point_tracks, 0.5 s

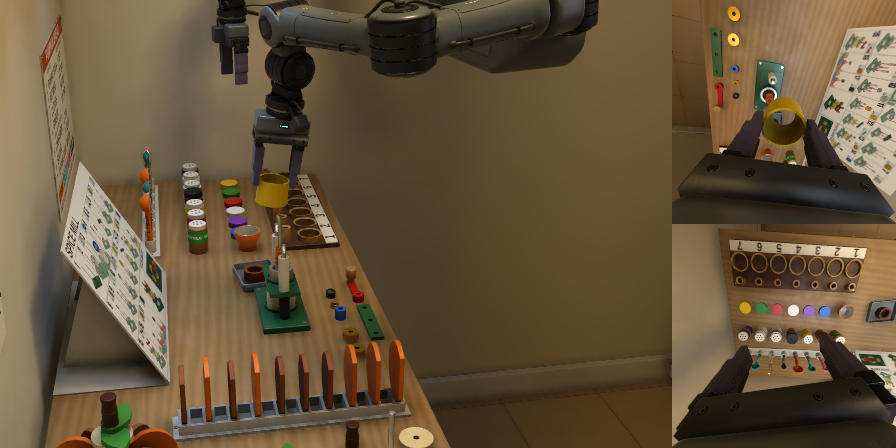R -240 -353 2123, -1 92 40, 41 37 -83, 94. L -113 -83 1648, -16 92 37, -97 -7 -24, 57. Base. Camera 868, 1 -92 -40
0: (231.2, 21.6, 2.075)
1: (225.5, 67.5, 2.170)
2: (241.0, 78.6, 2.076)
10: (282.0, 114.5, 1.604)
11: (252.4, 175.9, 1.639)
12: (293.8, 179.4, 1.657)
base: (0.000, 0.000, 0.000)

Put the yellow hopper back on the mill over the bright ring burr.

0: (231.3, 21.5, 2.075)
1: (225.5, 67.5, 2.170)
2: (241.0, 78.5, 2.075)
10: (276.8, 124.7, 1.626)
11: (259.7, 187.8, 1.668)
12: (295.5, 185.7, 1.680)
